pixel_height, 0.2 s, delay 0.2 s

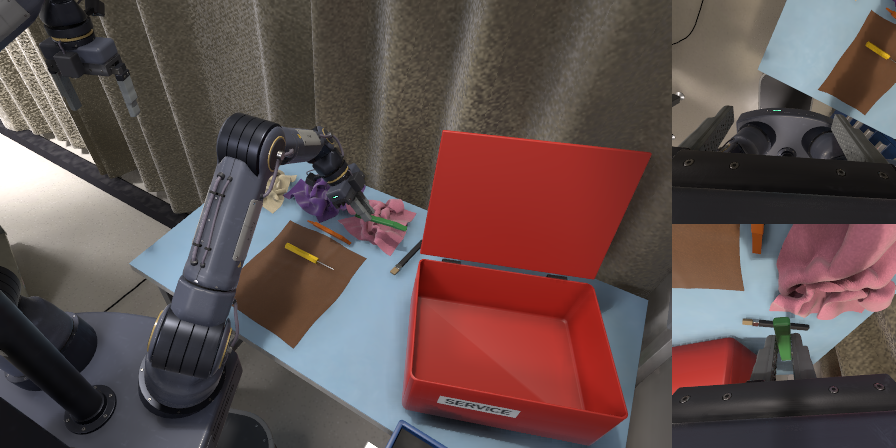R 80 761 776, 58 79 -22, 36 0 93, 15. L -433 418 713, 0 100 0, 98 0 -18, 110. Base. Camera 868, 0 72 70, 100 0 0

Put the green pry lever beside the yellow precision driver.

R338223092499508500495 L103105450 B500500500
